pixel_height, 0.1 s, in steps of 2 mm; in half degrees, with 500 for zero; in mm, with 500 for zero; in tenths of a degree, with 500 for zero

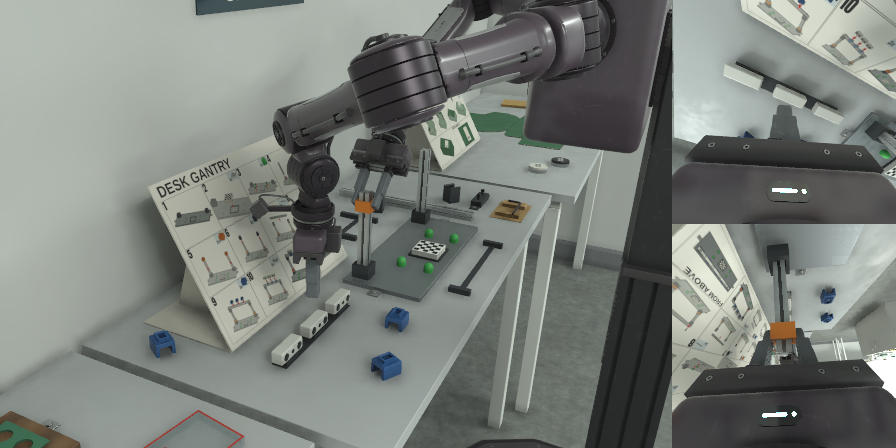R 67 448 1186, -31 73 -61, 89 0 -46, 31. L -29 526 969, 1 100 0, 13 0 99, 0. Base. Camera 1399, 1 39 92, 100 -2 0

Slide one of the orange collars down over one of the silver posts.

R365213462501500501469 L312288436 B500500500
